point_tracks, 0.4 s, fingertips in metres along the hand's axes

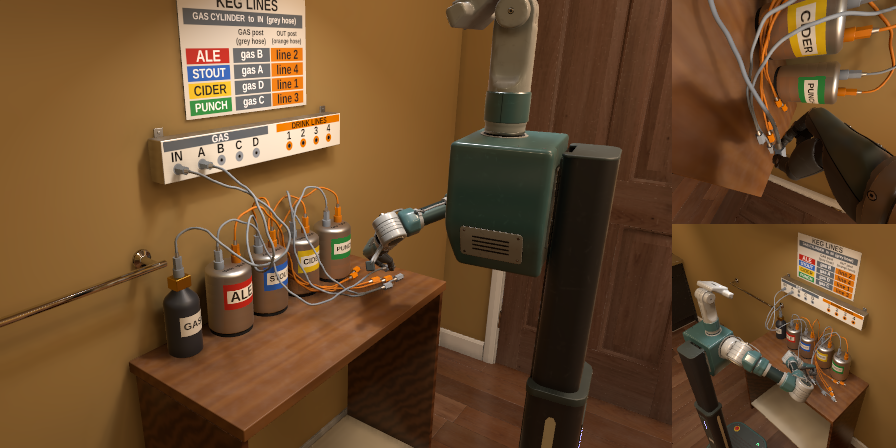R 148 124 1568, 49 58 65, -73 -14 67, 5, tips 16 33 124, 16 60 125, 7 45 62, -10 42 56, -22 42 50. Base. Camera 727, 1 -95 -32
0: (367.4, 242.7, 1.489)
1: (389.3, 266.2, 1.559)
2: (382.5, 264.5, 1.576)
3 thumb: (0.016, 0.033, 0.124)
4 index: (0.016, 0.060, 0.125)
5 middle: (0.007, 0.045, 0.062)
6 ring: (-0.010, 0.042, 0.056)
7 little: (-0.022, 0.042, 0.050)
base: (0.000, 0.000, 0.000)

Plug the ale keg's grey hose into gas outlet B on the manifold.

0: (366.5, 216.6, 1.429)
1: (377.4, 243.9, 1.515)
2: (371.0, 242.2, 1.524)
3 thumb: (0.019, 0.063, 0.110)
4 index: (0.021, 0.032, 0.111)
6 ring: (-0.010, 0.043, 0.056)
7 little: (-0.021, 0.042, 0.050)
